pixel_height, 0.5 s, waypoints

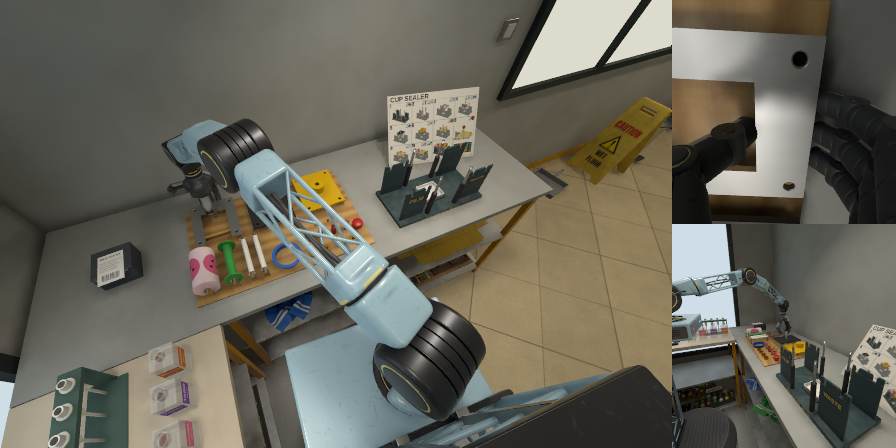R -492 851 725, 0 100 0, -39 0 92, 46, tips 0 -35 175, 30 34 178, 0 34 178, -30 34 178. Base. Head -19 53. Camera 887, 0 80 60, 100 0 0

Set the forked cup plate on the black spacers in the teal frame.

R206197086500501499485t500523493i500487497m500487497r500487497
